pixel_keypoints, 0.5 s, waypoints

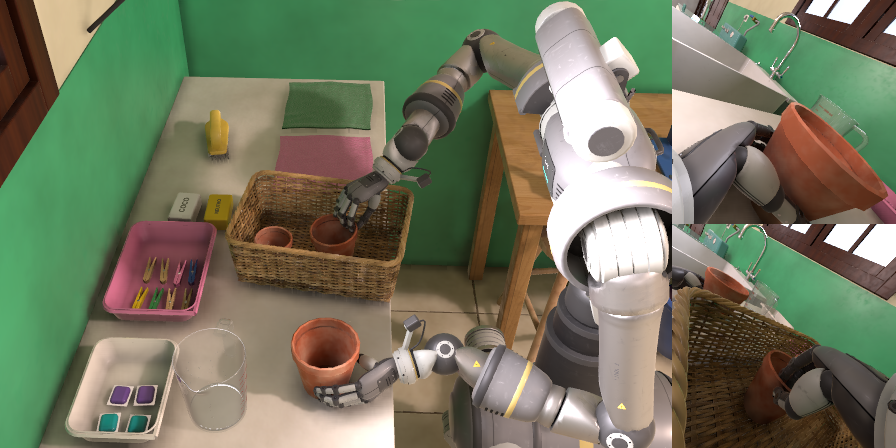R 43 3 1494, -20 86 47, -83 11 -55, 4, tips 16 38 100, 19 54 106, 3 55 105, -10 56 102, -23 72 92. L -7 259 1278, -88 -13 45, 42 -64 64, 81, tips 7 15 101, 20 -90 103, 6 -87 106, -10 -87 103, -23 -84 88. Camera 1077, 0 -76 -65

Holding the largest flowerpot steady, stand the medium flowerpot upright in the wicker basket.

R532414491529490497508493486t496477504i499505499m500508500r500507500l500507498 L556739499507684499483749500t504508495i499491496m499490496r500491495l500491494
